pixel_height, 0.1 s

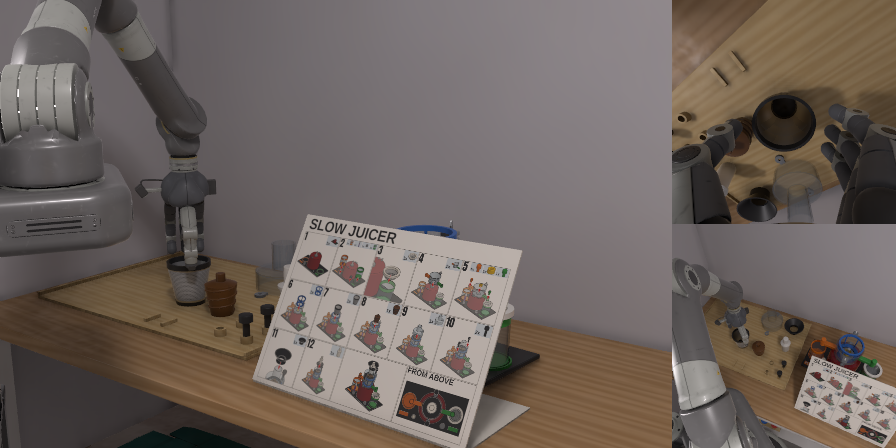R -323 473 1819, 0 100 0, -24 0 97, 113, tips 0 -69 176, 30 67 178, 0 67 178, -30 67 178. Base. Camera 595, 0 22 97, 100 2 0

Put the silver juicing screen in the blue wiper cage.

R187255111500500500501t500500500i500500500m500500500r500501500 B500500500
